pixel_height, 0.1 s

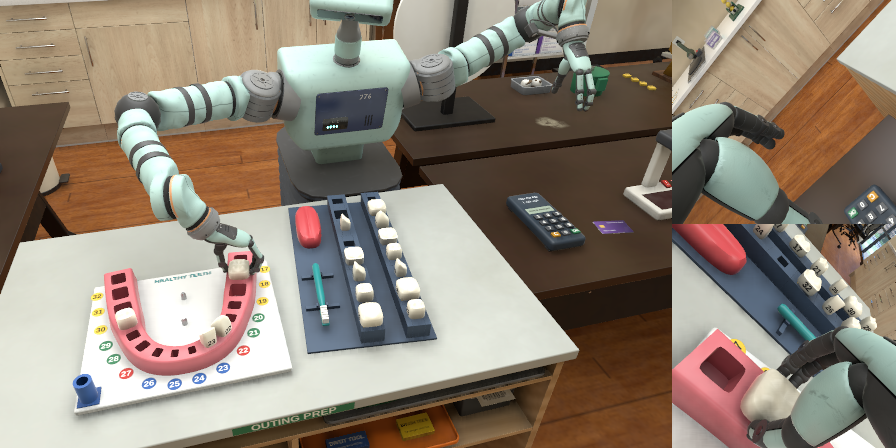R -190 671 793, -2 100 0, 100 2 9, 38, tips 13 14 104, 17 65 105, 3 65 105. L 512 441 1098, 0 100 0, -26 0 97, 81, tips 13 10 103, 18 -89 104, 3 -90 105. Base. Camera 733, 0 58 81, 100 0 0

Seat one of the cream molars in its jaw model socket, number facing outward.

R237262073500500500504t500498500i500503500m500503500 L567097293 B500500500
